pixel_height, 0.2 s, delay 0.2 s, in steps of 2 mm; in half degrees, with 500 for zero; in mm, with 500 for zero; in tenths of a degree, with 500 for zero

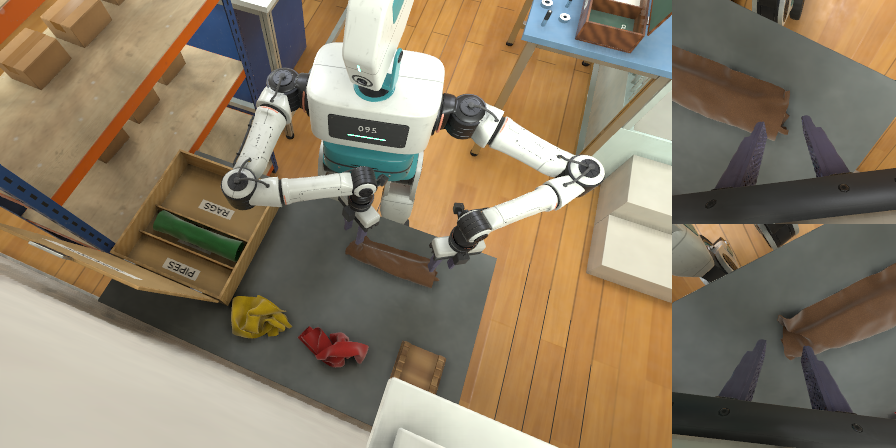R 33 1111 463, -7 99 -12, 57 -6 -82, 48. L 285 1111 359, -8 100 -5, 98 9 17, 49. Base. Camera 1983, -2 91 41, 100 2 0

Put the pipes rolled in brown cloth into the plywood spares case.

R353234439502531495508 L440266439510469503508 B500500500
